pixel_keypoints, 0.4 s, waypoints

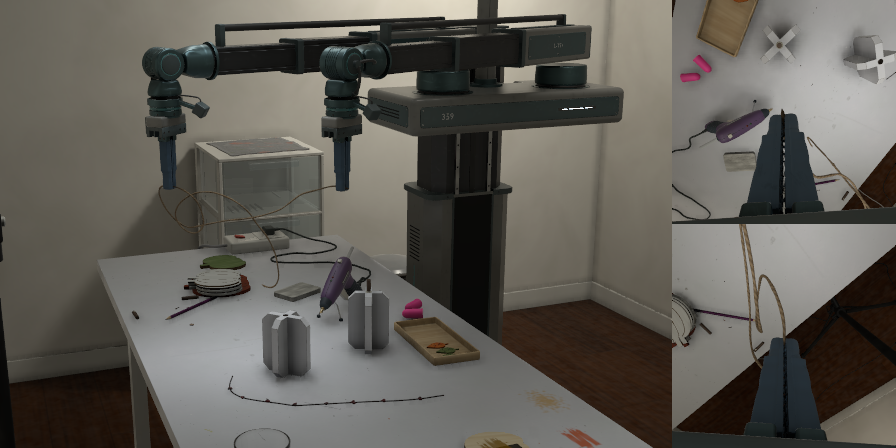R -336 -83 1846, 1 97 25, -44 23 -87, 1. L 13 -78 1816, 1 97 25, -63 20 -75, 1. Camera 1446, -1 -97 -25

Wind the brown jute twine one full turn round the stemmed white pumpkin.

R326351492329439491329441493 L515353490513444491518442489
